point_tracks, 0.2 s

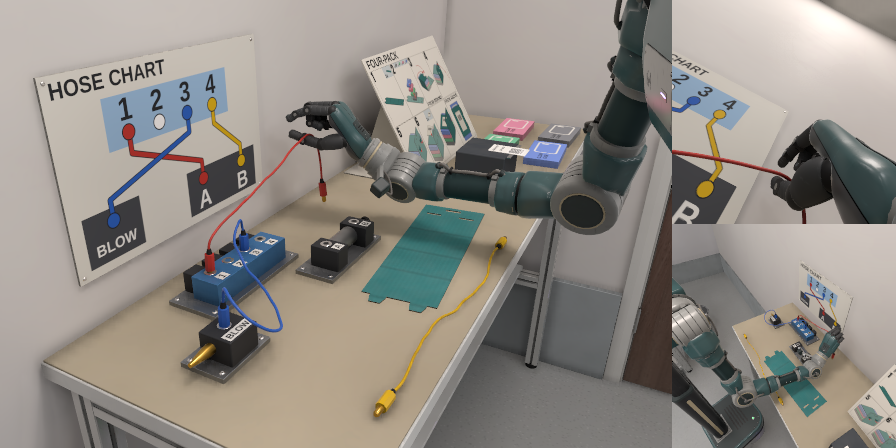R -75 -177 1072, -96 -2 27, -9 -91 -40, 5, tips 15 33 124, 15 62 126, 7 44 75, -10 40 66, -22 39 59. Base. Camera 488, 0 -90 -43
0: (358.1, 123.7, 1.040)
1: (294.4, 131.8, 1.077)
2: (292.8, 118.6, 1.067)
3: (0.015, 0.033, 0.124)
4: (0.015, 0.062, 0.126)
5: (0.007, 0.044, 0.075)
6: (-0.010, 0.040, 0.066)
7: (-0.022, 0.039, 0.059)
base: (0.000, 0.000, 0.000)

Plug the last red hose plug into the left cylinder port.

0: (358.0, 129.0, 1.046)
1: (295.2, 139.3, 1.084)
2: (293.1, 126.1, 1.075)
3: (0.015, 0.032, 0.125)
4: (0.015, 0.062, 0.125)
7: (-0.021, 0.039, 0.058)
